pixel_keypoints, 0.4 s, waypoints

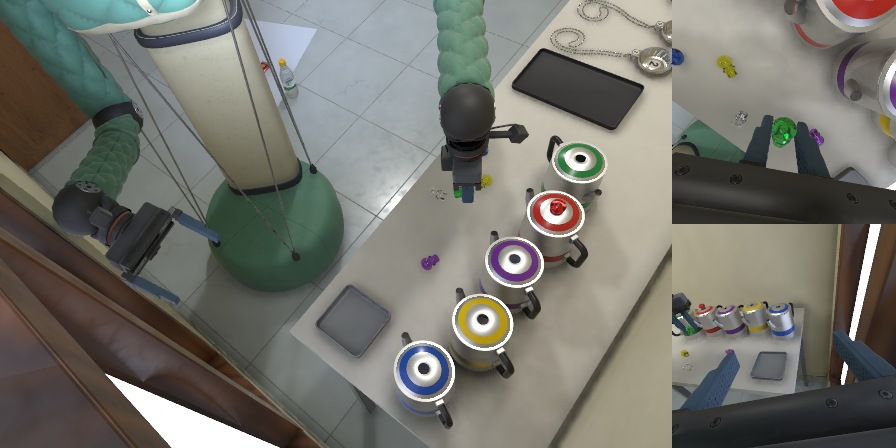R -232 67 823, 89 44 -7, -43 80 -42, 110. L 252 -66 968, 22 53 82, -15 85 -51, 26. Camera 981, -16 -49 -86

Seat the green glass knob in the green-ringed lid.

R293511500378512500334612500 L651343495682411469682398456
